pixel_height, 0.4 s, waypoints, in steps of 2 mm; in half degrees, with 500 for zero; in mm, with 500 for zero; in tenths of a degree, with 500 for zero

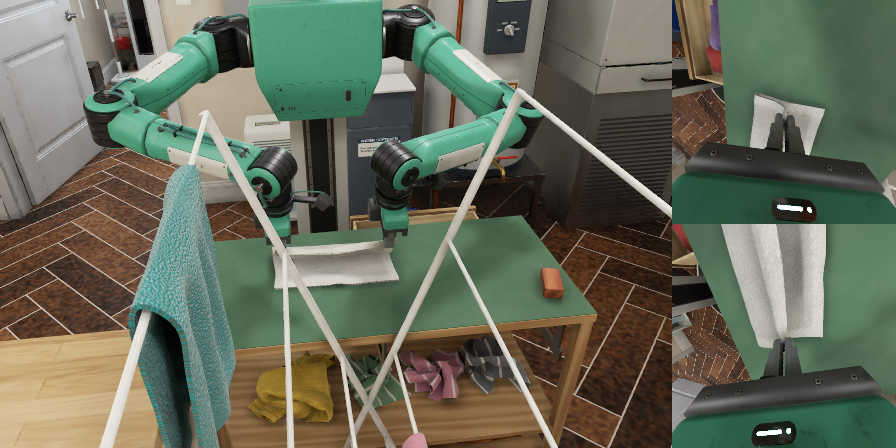R -137 622 921, -4 96 27, 8 27 -96, 4. L 86 622 938, -3 96 28, 8 28 -96, 5. Base. Camera 1531, -2 53 85, 100 4 0

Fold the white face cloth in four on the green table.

R281262441506500501501 L388254442505500500499 B500500500
